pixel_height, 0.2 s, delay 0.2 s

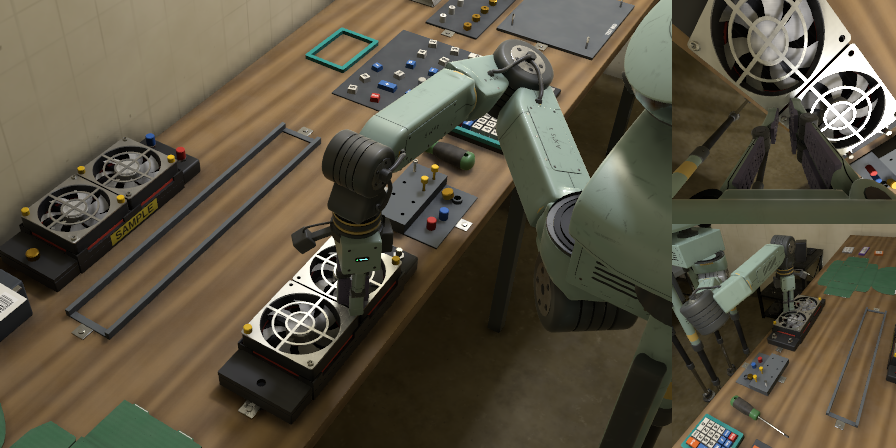R 31 945 856, 0 100 0, -16 0 99, 13. Base. Camera 1025, 0 68 73, 100 -1 0

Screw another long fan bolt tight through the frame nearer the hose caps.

R357299081500388500500 B500500500
